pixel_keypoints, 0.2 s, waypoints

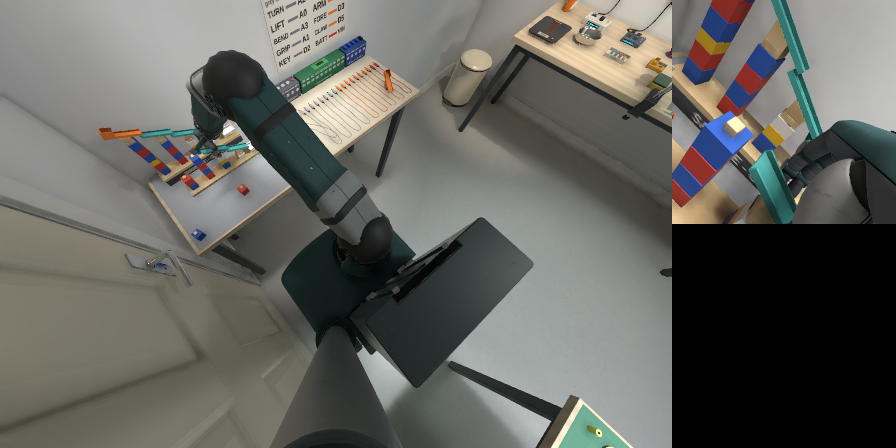R -463 -280 851, -3 36 93, -74 -63 22, 37, tips 15 21 124, 21 73 126, 4 73 125. Base. Camera 1583, 0 -36 -93

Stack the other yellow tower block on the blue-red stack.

R358345473381391475370376479t500495500i500504500m500505500 B500500500
